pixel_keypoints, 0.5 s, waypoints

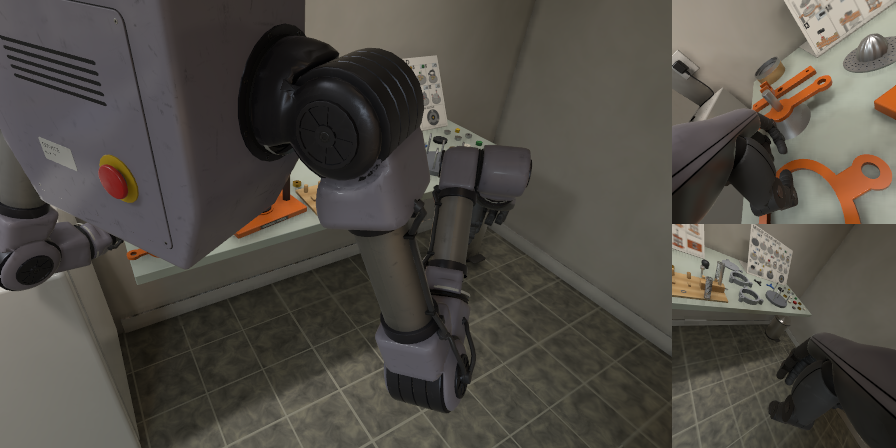R 270 15 840, -8 80 60, 41 -52 75, 31, tips 15 24 124, 22 69 125, 5 70 126, -11 40 66, -27 38 59. L -455 8 1107, -6 81 58, 62 49 -61, 11, tips 16 -28 108, 22 -64 109, 5 -44 74, -11 -40 66, -27 -37 60. Base. Camera 1479, 6 -81 -58

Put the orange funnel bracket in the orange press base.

R650433500630521498634499503t500500500i500499500m500500500r500500500l500500500 L322457514333519511327508516t500500500i500501500m500500501r500500500l500499501 B500500500
